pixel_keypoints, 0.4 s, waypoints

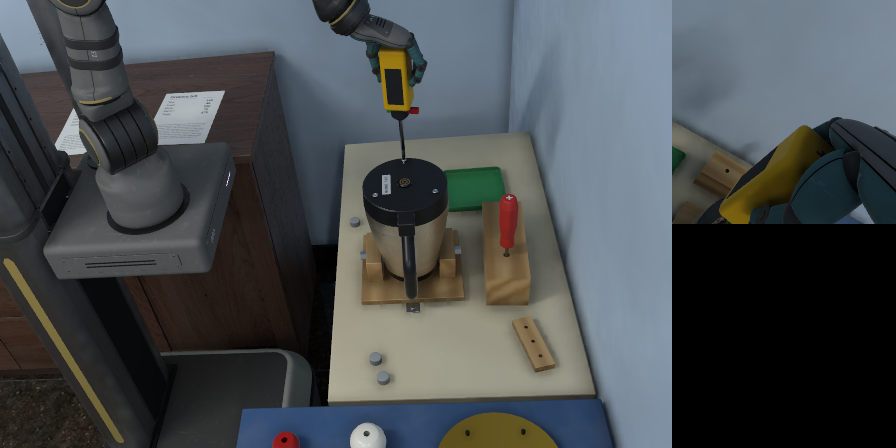R 96 -229 1094, 19 65 73, 95 8 -31, 36, tips 12 13 105, 18 62 105, 4 62 105. Base. Camera 952, -13 -73 -67

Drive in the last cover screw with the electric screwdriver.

R550182506548283502573284507t502534489i500477493m500485495 B500500500
